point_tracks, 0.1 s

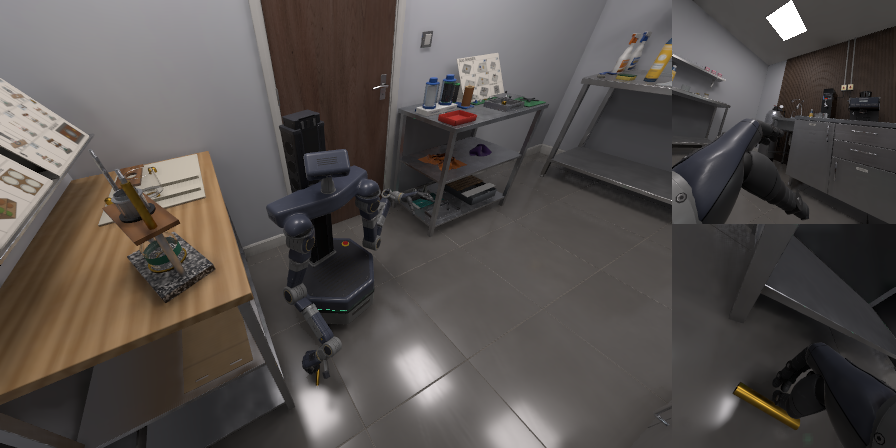R -118 722 1275, 6 78 63, -100 5 3, 2, tips 15 34 124, 24 50 126, 6 52 125, -10 40 66, -22 39 60. L 473 -96 1419, 40 74 -54, -69 63 35, 96, tips 15 12 123, 21 -106 124, 4 -106 125, -13 -107 122, -28 -104 102. Base. Camera 1385, -5 -78 -62
0: (308.1, 358.6, 1.200)
1: (313.3, 369.4, 1.275)
2: (308.9, 369.6, 1.275)
3: (0.015, 0.034, 0.124)
4: (0.024, 0.050, 0.126)
5: (0.006, 0.052, 0.125)
6: (-0.010, 0.040, 0.066)
7: (-0.022, 0.039, 0.060)
10: (409.0, 191.0, 1.484)
11: (412.7, 212.4, 1.439)
12: (429.8, 198.5, 1.399)
13: (0.015, 0.012, 0.123)
14: (0.021, -0.106, 0.124)
15: (0.004, -0.106, 0.125)
16: (-0.013, -0.107, 0.122)
17: (-0.028, -0.104, 0.102)
base: (0.000, 0.000, 0.000)

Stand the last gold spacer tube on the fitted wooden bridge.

0: (308.1, 358.7, 1.200)
1: (313.1, 369.5, 1.275)
2: (309.0, 369.6, 1.276)
3: (0.015, 0.039, 0.124)
5: (0.006, 0.050, 0.125)
6: (-0.010, 0.041, 0.066)
7: (-0.021, 0.039, 0.060)
10: (408.9, 191.0, 1.485)
11: (412.7, 212.5, 1.440)
12: (429.8, 198.6, 1.399)
